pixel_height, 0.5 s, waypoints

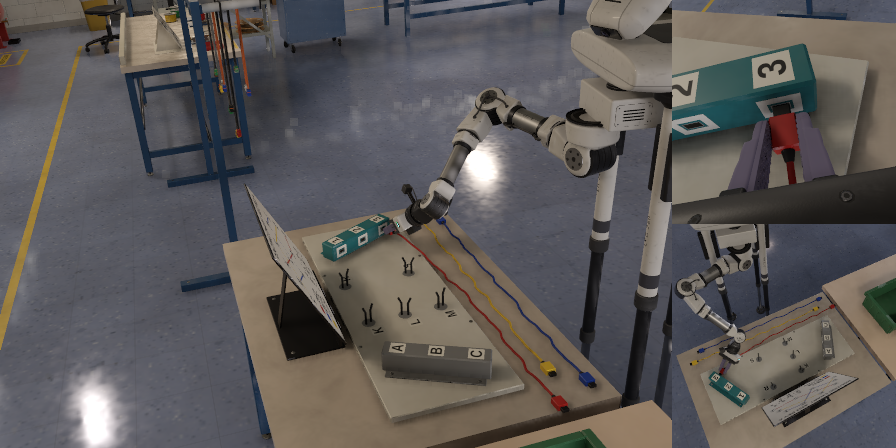R 89 1025 1937, -55 60 59, 73 0 68, 23. Base. Camera 1080, -4 46 89, 100 8 0

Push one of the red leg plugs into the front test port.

R386227051501501499477 B500500500
